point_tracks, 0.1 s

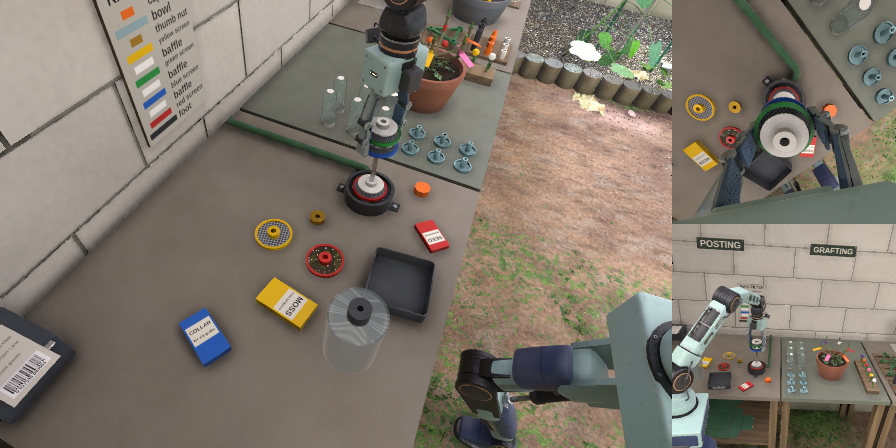R 87 -170 775, -7 62 78, 77 -46 44, 77. Base. Camera 666, 8 -62 -78
0: (389.8, 81.9, 0.682)
1: (360.8, 146.0, 0.754)
2: (395.9, 128.1, 0.796)
base: (0.000, 0.000, 0.000)

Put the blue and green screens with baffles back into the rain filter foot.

0: (389.2, 84.4, 0.685)
1: (362.0, 147.2, 0.759)
2: (394.0, 130.7, 0.798)
